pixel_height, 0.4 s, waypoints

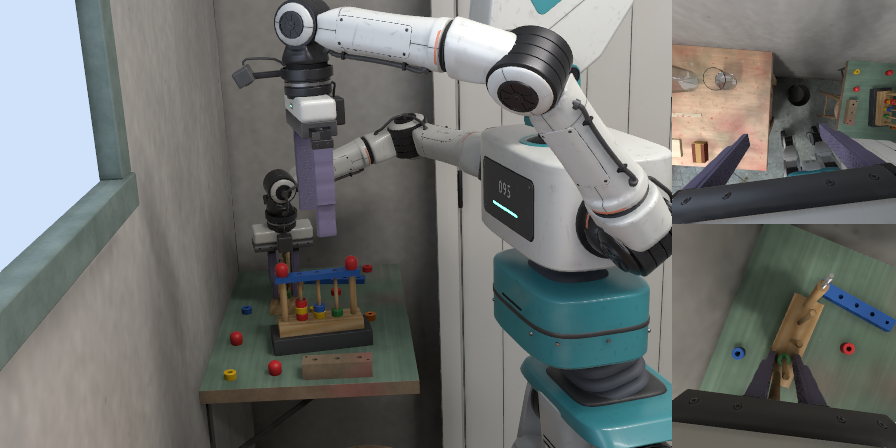R -157 711 1888, -4 98 17, 98 1 21, 32. L -46 335 1186, 0 100 0, -21 0 98, 128. Base. Camera 750, -2 28 96, 100 6 0

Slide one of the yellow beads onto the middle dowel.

R283243152498492499500 B500500500
